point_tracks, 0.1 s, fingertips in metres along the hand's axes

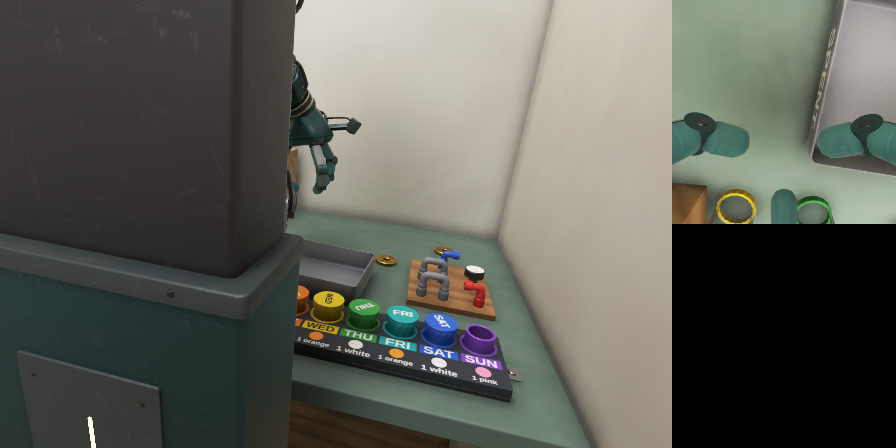R -47 -66 782, 7 95 30, -61 28 -74, 50, tips 0 -34 138, 29 17 137, -29 17 137. Base. Camera 317, 9 -95 -31
0: (305.4, 128.0, 0.747)
1: (322.4, 186.1, 0.808)
2: (299.2, 193.6, 0.757)
3 thumb: (0.000, -0.034, 0.138)
4 index: (0.029, 0.017, 0.137)
5 middle: (-0.029, 0.017, 0.137)
base: (0.000, 0.000, 0.000)

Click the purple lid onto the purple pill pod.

0: (277.2, 118.2, 0.755)
1: (293.5, 174.4, 0.828)
2: (273.0, 183.3, 0.772)
3 thumb: (0.000, -0.033, 0.137)
4 index: (0.029, 0.017, 0.138)
5 middle: (-0.029, 0.017, 0.138)
